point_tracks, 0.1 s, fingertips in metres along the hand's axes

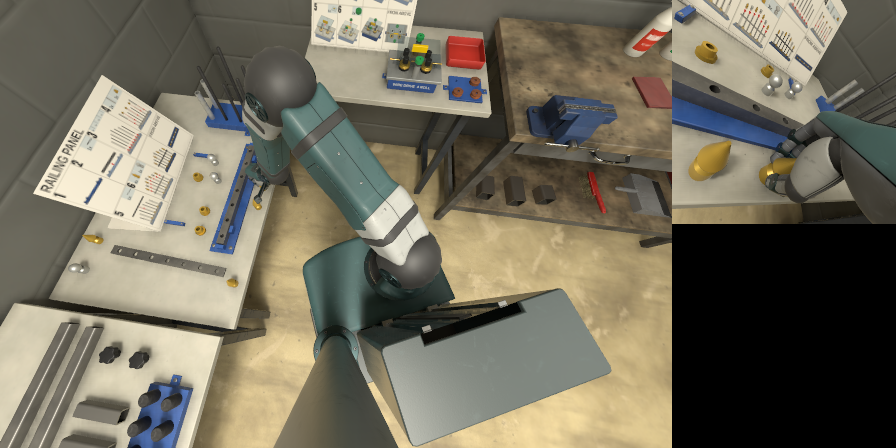R -271 -145 897, -2 30 95, -77 -62 18, 12, tips 15 32 124, 24 58 125, 6 59 125. Base. Camera 814, 0 -36 -93
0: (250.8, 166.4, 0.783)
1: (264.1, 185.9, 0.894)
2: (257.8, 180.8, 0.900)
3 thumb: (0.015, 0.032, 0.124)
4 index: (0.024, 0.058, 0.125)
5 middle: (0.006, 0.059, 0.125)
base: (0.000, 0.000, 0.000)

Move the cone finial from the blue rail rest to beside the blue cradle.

0: (250.9, 166.3, 0.782)
1: (264.0, 185.9, 0.894)
2: (257.9, 180.8, 0.900)
3 thumb: (0.016, 0.031, 0.124)
4 index: (0.024, 0.059, 0.125)
5 middle: (0.006, 0.060, 0.125)
